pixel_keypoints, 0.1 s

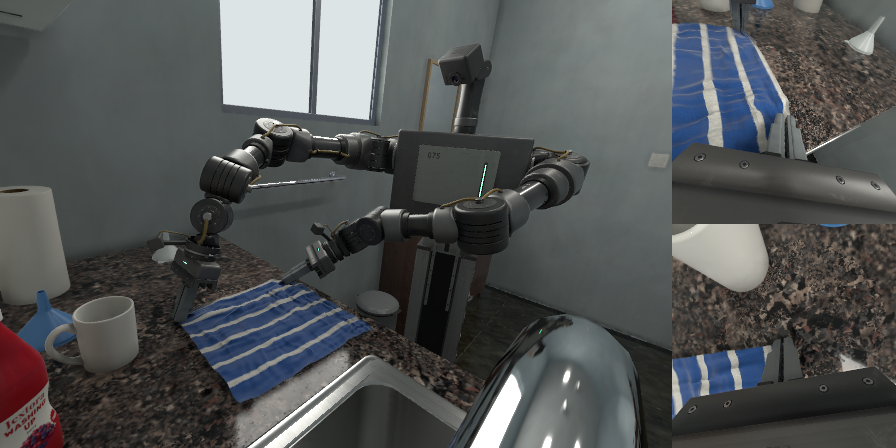R -314 181 635, -32 95 0, -72 -24 64, 3. L -125 140 814, -85 52 -5, -24 -30 92, 2. Camera 396, 7 -95 -29

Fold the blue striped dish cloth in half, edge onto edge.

R363549497347636501343631495 L490542494451577490452581498
